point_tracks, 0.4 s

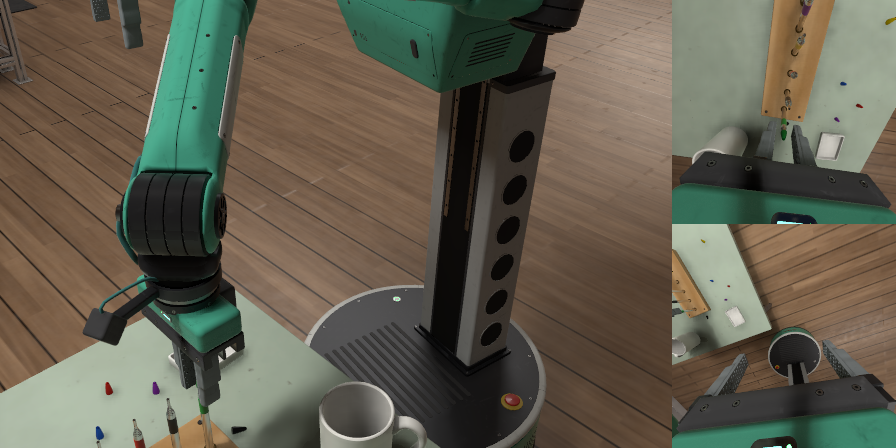R -275 -250 883, 0 83 56, -55 -47 69, 110. L -141 165 731, 0 83 55, -69 -40 60, 23. Camera 675, 0 -83 -56
0: (96.6, -80.1, 0.815)
1: (133.3, 37.6, 0.838)
2: (98.4, 9.0, 0.928)
10: (185.5, 292.2, 0.664)
11: (187.1, 371.4, 0.744)
12: (210.8, 394.0, 0.718)

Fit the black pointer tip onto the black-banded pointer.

0: (96.8, -80.0, 0.816)
1: (133.4, 37.6, 0.838)
2: (98.5, 9.0, 0.928)
10: (216.5, 253.9, 0.673)
11: (213.8, 336.2, 0.752)
12: (231.5, 360.8, 0.722)
